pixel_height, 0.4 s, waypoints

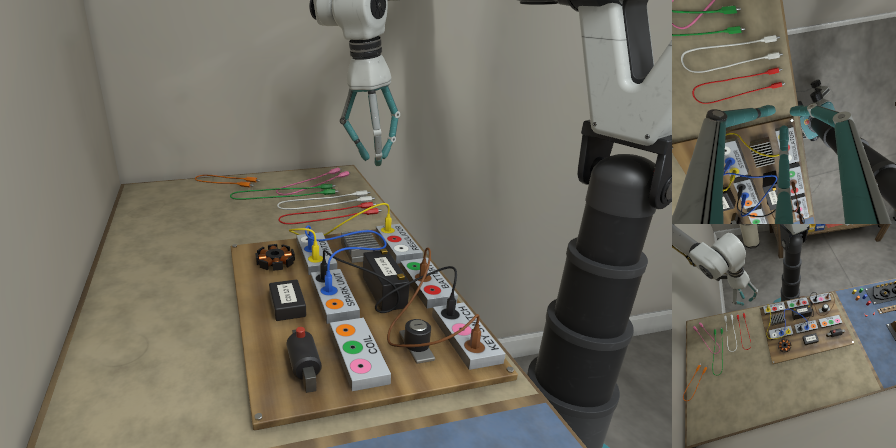R 83 336 997, 13 99 7, 89 -8 -45, 28, tips 0 -22 199, 15 9 200, -19 11 200. Base. Camera 474, 0 44 90, 100 0 0

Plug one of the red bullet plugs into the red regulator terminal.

R369200021501537501501t500500500i500500500m499500500 B500500500
